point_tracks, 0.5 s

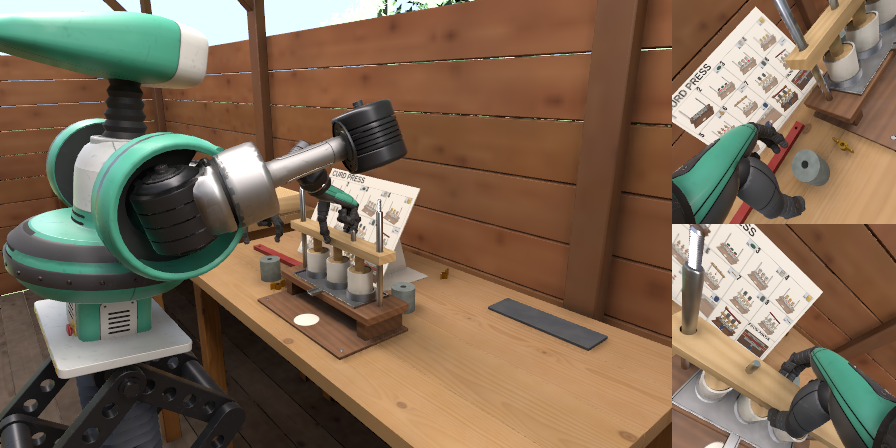R 4 27 1164, 4 96 28, 81 -19 56, 42, tips 15 19 124, 24 76 125, 7 76 125, -10 42 56, -22 41 51. L -211 41 1402, 3 96 28, -98 9 -20, 70, tips 15 -4 124, 24 -89 126, 6 -89 126, -10 -40 66, -21 -40 59. Base. Camera 553, -3 -96 -28
0: (334.8, 184.6, 1.130)
1: (325.8, 237.1, 1.146)
2: (347.0, 231.8, 1.181)
3: (0.015, 0.019, 0.124)
4: (0.024, 0.076, 0.125)
5: (0.007, 0.076, 0.125)
6: (-0.010, 0.042, 0.056)
7: (-0.022, 0.041, 0.051)
10: (257.9, 196.4, 1.368)
11: (245.2, 238.9, 1.393)
12: (276.9, 235.9, 1.411)
13: (0.015, -0.004, 0.124)
14: (0.024, -0.089, 0.126)
15: (0.006, -0.089, 0.126)
16: (-0.010, -0.040, 0.066)
17: (-0.021, -0.040, 0.059)
base: (0.000, 0.000, 0.000)

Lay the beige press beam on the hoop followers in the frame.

0: (334.6, 187.1, 1.132)
1: (328.2, 238.8, 1.152)
2: (344.4, 234.7, 1.178)
3: (0.017, 0.027, 0.123)
4: (0.023, 0.071, 0.125)
5: (0.007, 0.072, 0.124)
6: (-0.011, 0.043, 0.056)
10: (257.8, 196.3, 1.368)
11: (245.0, 238.9, 1.393)
12: (276.8, 235.8, 1.411)
